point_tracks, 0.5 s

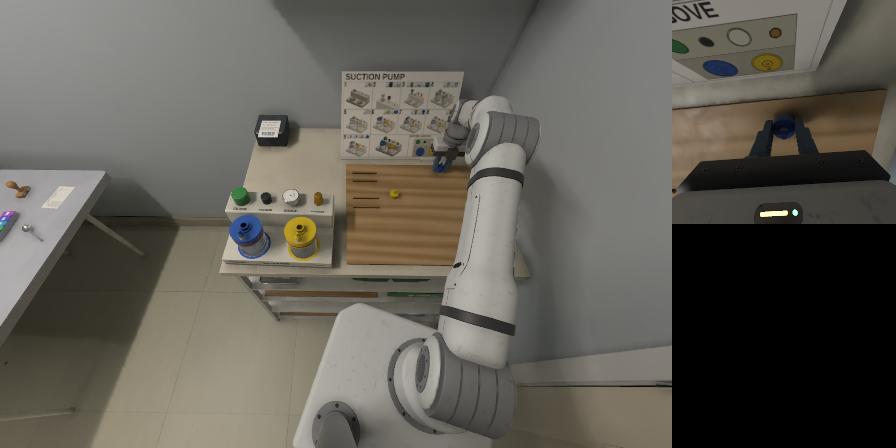R 390 -212 950, 0 54 84, 100 2 -1, 30. Base. Head 20 57. Camera 717, 0 -54 -84
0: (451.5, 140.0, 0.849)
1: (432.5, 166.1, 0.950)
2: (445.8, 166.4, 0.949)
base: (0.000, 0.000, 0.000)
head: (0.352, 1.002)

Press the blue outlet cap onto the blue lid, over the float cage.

0: (438.2, 135.7, 0.792)
1: (423.6, 164.0, 0.893)
2: (429.4, 164.2, 0.892)
